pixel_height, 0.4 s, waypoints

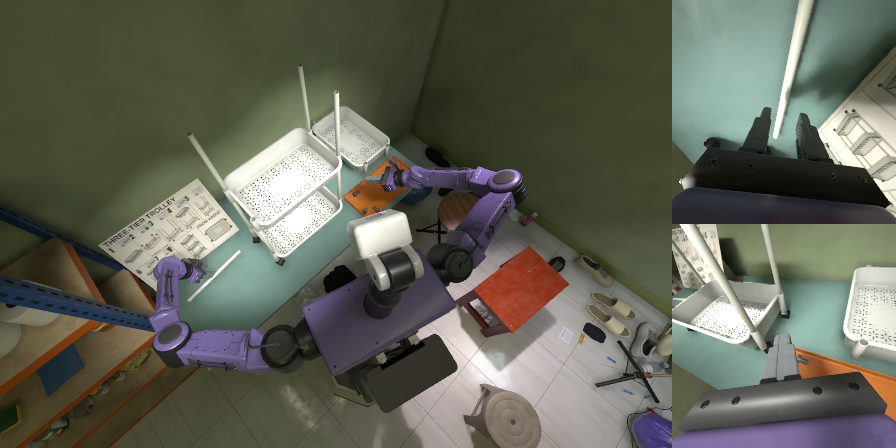R 115 1064 722, -85 45 27, 31 0 95, 0. L -555 1182 364, 22 94 26, -77 0 64, 36. Base. Camera 1259, -2 90 44, 100 2 0

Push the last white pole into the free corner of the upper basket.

R368179195 L215265061500500500500 B500500500
